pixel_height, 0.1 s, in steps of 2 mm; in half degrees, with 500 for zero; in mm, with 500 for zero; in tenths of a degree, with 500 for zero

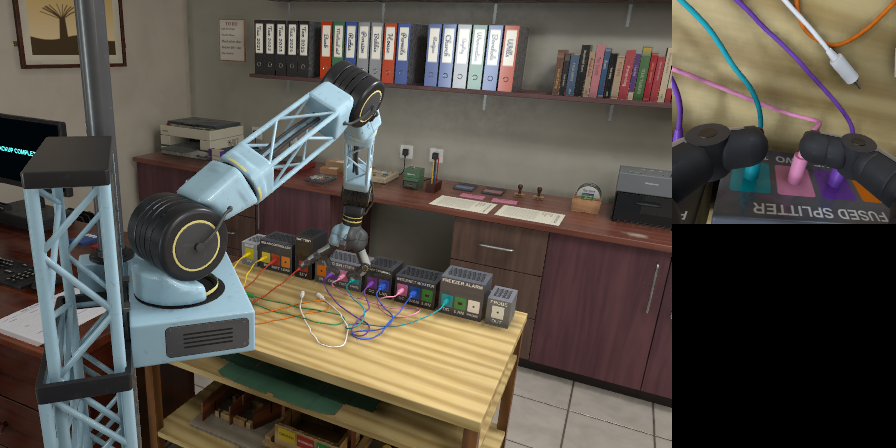R 48 693 1620, -11 99 3, -95 -11 29, 20, tips 0 -23 158, 30 125 157, 0 20 160, -30 120 161. Base. Camera 1565, 1 31 95, 100 -4 0

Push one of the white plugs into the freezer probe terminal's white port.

R338275436500480499501t500500500i500500501m500500500r500503497
